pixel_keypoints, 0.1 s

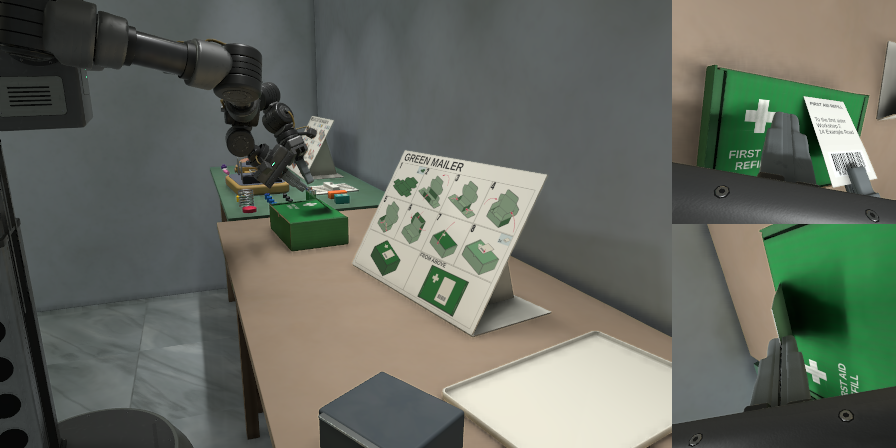R -97 -104 1414, 73 54 41, -59 81 -1, 0. L -80 -133 1527, 46 89 -7, 24 -20 -95, 0. Base. Camera 1200, -2 -96 -26

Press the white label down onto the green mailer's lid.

R426413501463446501459455501 L457383489476434486475438492 B500500500
